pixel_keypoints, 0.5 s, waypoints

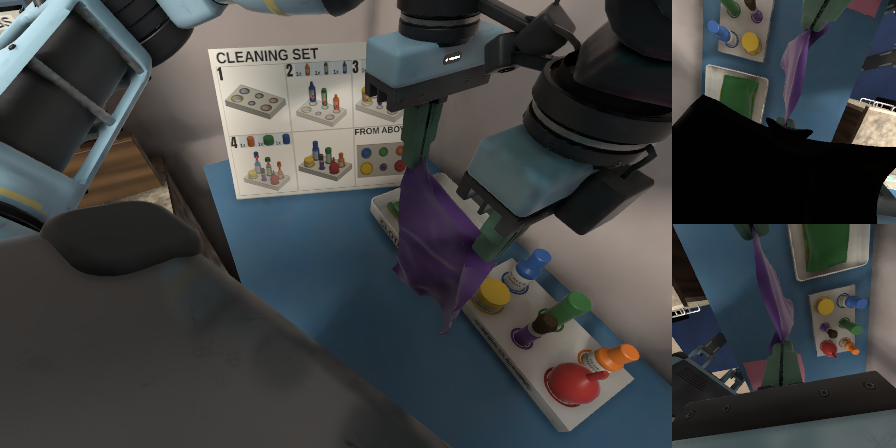R 145 18 272, 0 61 79, 89 -36 28, 2. L 90 -80 335, 5 68 73, -89 36 -27, 2. Base. Head 36 52. Camera 482, 0 -62 -79

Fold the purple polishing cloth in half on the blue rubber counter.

R739366499648535500662525496 L598213503571397505582390501 B476500475 E500500
